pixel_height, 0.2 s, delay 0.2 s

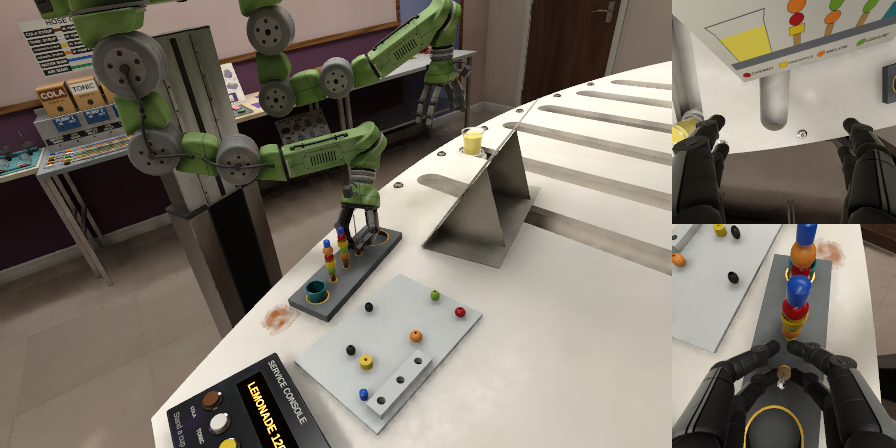R -27 538 766, -23 84 -50, -91 0 42, 7, tips 19 -12 147, 18 11 146, -18 12 147, -18 -12 147. L 258 354 1103, 0 100 0, -79 0 -62, 126, tips 18 74 147, 18 -74 147, -18 -74 147, -18 74 147. Base. Camera 595, -7 52 85, 99 14 0

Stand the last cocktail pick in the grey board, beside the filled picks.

R355247048500500500501t500500500m500495498r500505498 L440113241 B500500500
